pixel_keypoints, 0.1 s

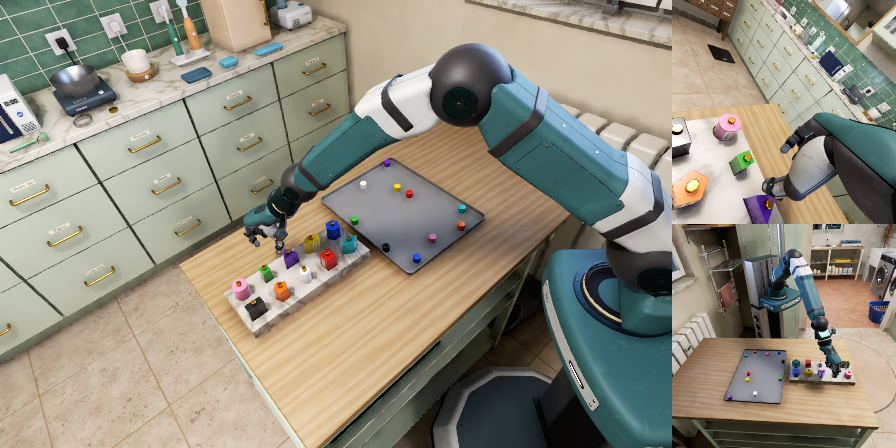R -160 51 922, 8 70 71, -91 -24 34, 28, tips 15 17 125, 15 77 125, 6 44 74. Base. Camera 1550, -9 -69 -72

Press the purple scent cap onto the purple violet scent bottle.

R443444544458508535444499537t500500500i500499500m500500500 B500500500
